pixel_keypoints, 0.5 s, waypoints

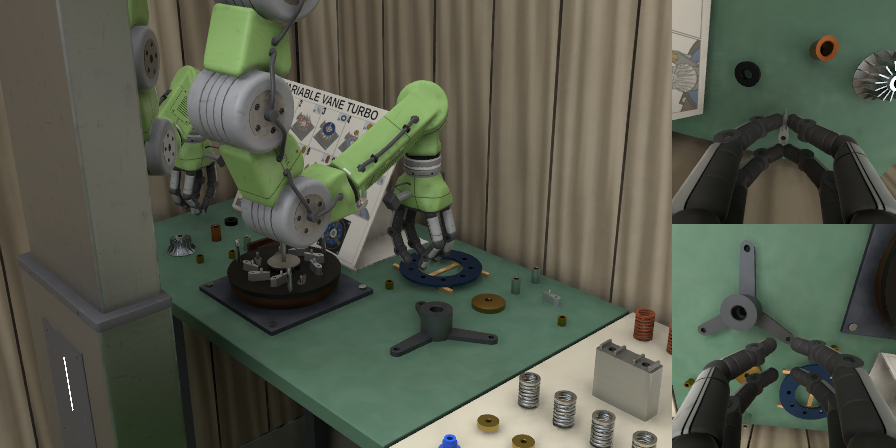R 143 52 1551, 3 92 40, -75 -24 62, 14, tips 19 -15 147, 18 15 147, -18 14 147, -18 -14 146. L -296 -40 1948, -6 89 45, -55 34 -76, 1, tips 18 9 147, 18 -8 147, -18 -6 145, -18 6 145. Base. Camera 773, -3 -92 -40

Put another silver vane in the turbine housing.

R585445499595550498575541500t500500500i500500500m500500500r500500500 L408395417406481424414479419t500490495i500515492m500511494r500489494 B500500500
